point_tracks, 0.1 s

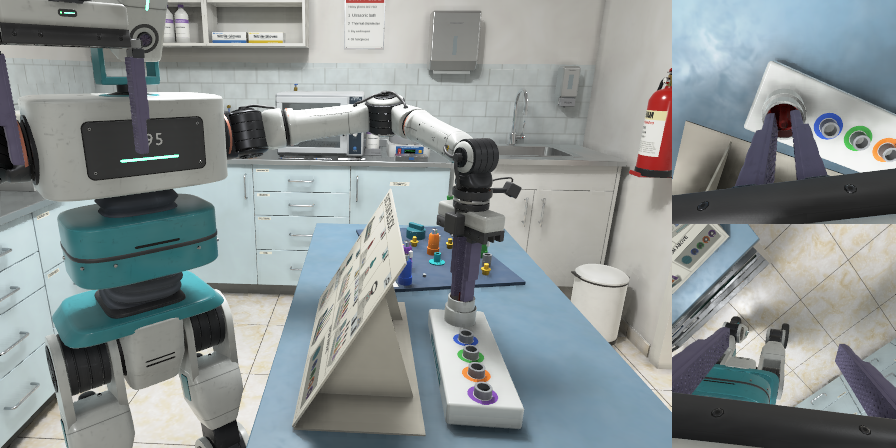R -311 -93 592, -1 95 30, -78 18 -59, 128. L 240 129 916, -2 96 29, 44 27 -85, 17. Base. Camera 495, 1 -95 -30
0: (66.7, 43.4, 0.556)
1: (143.6, 142.6, 0.636)
2: (11.0, 153.0, 0.548)
10: (467.3, 230.7, 0.881)
11: (467.8, 294.5, 0.901)
12: (454.8, 286.9, 0.932)
base: (0.000, 0.000, 0.000)

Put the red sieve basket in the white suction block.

0: (66.8, 43.4, 0.556)
1: (143.8, 142.6, 0.636)
2: (11.1, 153.0, 0.548)
10: (467.5, 230.7, 0.881)
11: (469.0, 295.2, 0.898)
12: (453.7, 286.2, 0.935)
